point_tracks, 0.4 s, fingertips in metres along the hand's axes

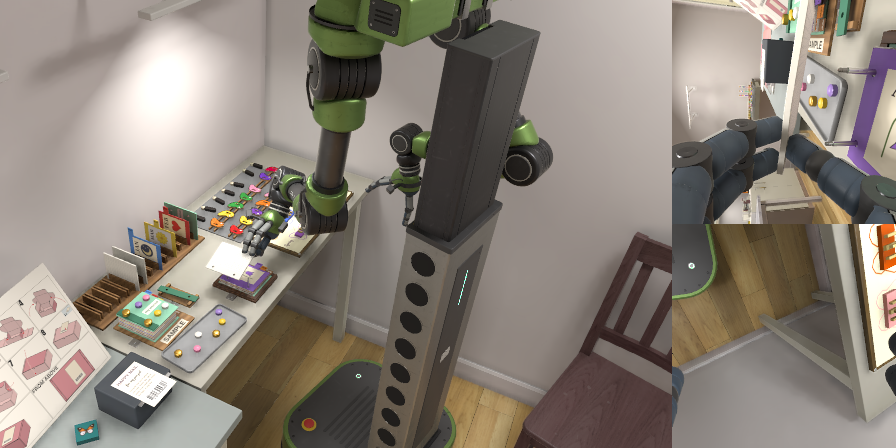R 157 -59 1878, -39 56 73, -68 -71 18, 126, tips 0 -75 146, 12 74 147, -12 74 147. L -229 75 1680, -44 66 -61, 1 69 73, 0, tips 0 9 145, 12 -7 147, -12 -8 147. Base. Camera 1179, 8 -80 -59
0: (406.3, 178.8, 1.791)
1: (404.5, 220.7, 1.865)
2: (370.6, 186.3, 1.892)
3 thumb: (0.000, -0.075, 0.146)
4 index: (0.012, 0.074, 0.147)
5 middle: (-0.012, 0.074, 0.147)
10: (271.8, 221.6, 1.754)
11: (249.8, 253.4, 1.687)
12: (249.0, 248.5, 1.673)
13 thumb: (0.000, 0.009, 0.145)
14 index: (0.012, -0.007, 0.147)
15 middle: (-0.012, -0.008, 0.147)
base: (0.000, 0.000, 0.000)

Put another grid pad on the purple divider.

0: (406.3, 178.7, 1.791)
1: (404.5, 220.6, 1.865)
2: (370.6, 186.3, 1.892)
10: (285.0, 229.6, 1.799)
11: (263.8, 256.9, 1.720)
12: (263.7, 251.4, 1.707)
13 thumb: (0.000, 0.001, 0.141)
14 index: (0.012, 0.000, 0.143)
15 middle: (-0.012, -0.001, 0.143)
